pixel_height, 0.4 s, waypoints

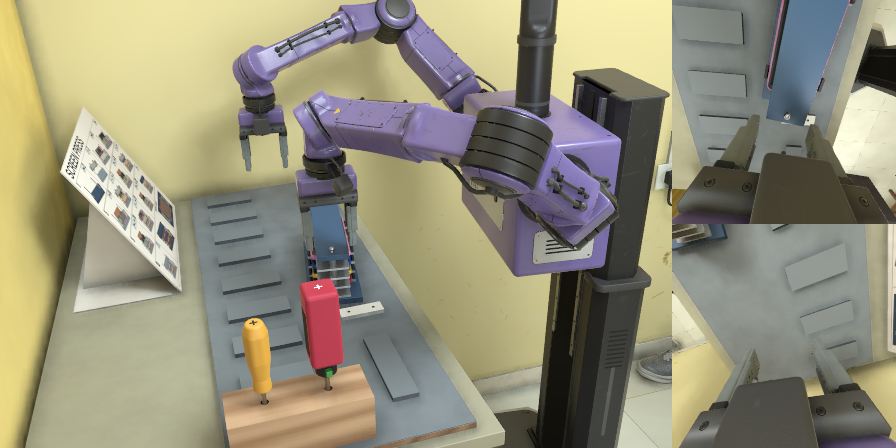R -185 518 1361, 0 100 0, -100 0 -9, 70. L -42 520 988, 0 100 0, 99 0 14, 62. Base. Camera 662, -3 45 89, 100 6 0

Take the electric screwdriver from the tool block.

R266162144500500500500 L324233204500438500500 B500500500
